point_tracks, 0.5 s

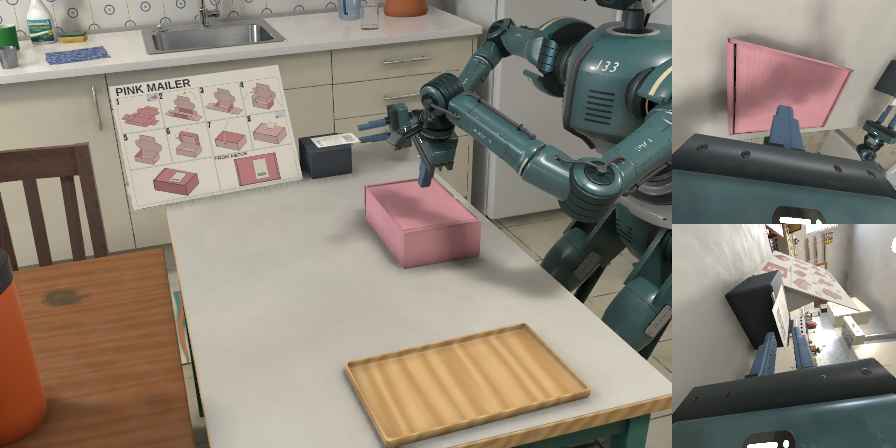R 71 -236 1939, -98 20 -5, -16 -87 -46, 23. L 174 -86 1455, -6 68 73, -26 -72 64, 0. Base. Camera 1515, -4 -90 -43
0: (407.1, 123.7, 1.945)
1: (363.5, 140.3, 1.949)
2: (361.2, 124.9, 1.929)
10: (433.2, 131.9, 1.367)
11: (422.0, 175.5, 1.461)
12: (425.5, 182.4, 1.448)
base: (0.000, 0.000, 0.000)

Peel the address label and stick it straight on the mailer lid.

0: (400.9, 126.3, 1.946)
1: (357.0, 141.9, 1.948)
2: (355.1, 126.4, 1.929)
10: (433.1, 132.1, 1.367)
11: (421.9, 175.5, 1.461)
12: (425.4, 182.5, 1.448)
